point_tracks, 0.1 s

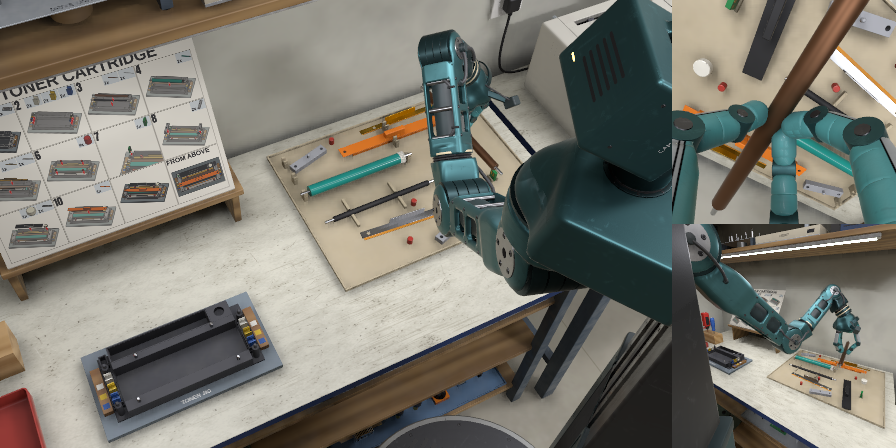R 236 -186 1476, 0 57 82, -86 42 -30, 8, tips 0 -22 152, 6 4 147, -6 4 147. Base. Camera 1252, 3 -60 -80
0: (464.6, 83.6, 1.378)
1: (461.4, 125.3, 1.480)
2: (449.9, 130.7, 1.472)
3: (0.000, -0.022, 0.152)
4: (0.006, 0.004, 0.147)
5: (-0.006, 0.004, 0.147)
base: (0.000, 0.000, 0.000)

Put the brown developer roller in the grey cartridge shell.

0: (441.8, 104.9, 1.354)
1: (443.0, 144.0, 1.459)
2: (427.7, 152.8, 1.447)
3: (0.000, 0.010, 0.132)
4: (-0.018, -0.010, 0.125)
5: (0.017, -0.010, 0.125)
